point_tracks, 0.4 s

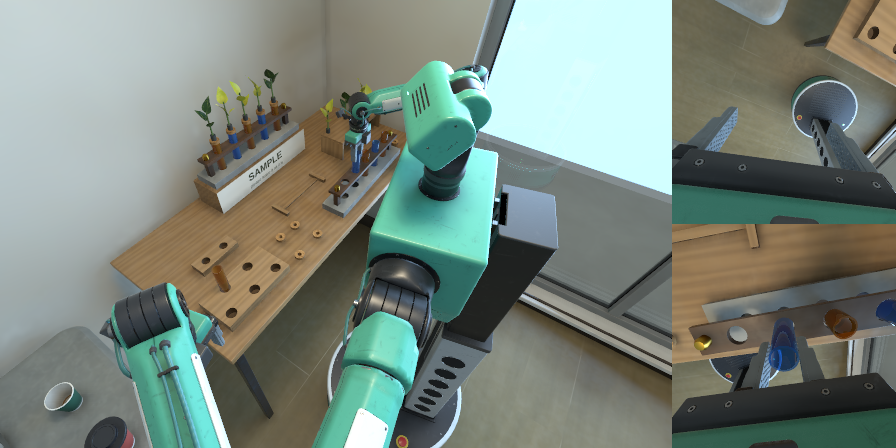R 79 -261 1336, -1 66 75, 55 -62 56, 31. L -241 259 612, 0 66 75, 35 -70 62, 110. Base. Camera 1852, 0 -66 -75
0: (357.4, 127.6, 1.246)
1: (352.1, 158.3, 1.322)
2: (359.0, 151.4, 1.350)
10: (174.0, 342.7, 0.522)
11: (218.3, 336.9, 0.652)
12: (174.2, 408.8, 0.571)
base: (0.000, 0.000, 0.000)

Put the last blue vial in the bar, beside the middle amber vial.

0: (356.8, 137.1, 1.276)
1: (352.3, 165.8, 1.354)
2: (357.8, 160.3, 1.377)
10: (174.1, 342.6, 0.522)
11: (218.2, 336.9, 0.652)
12: (174.2, 408.7, 0.571)
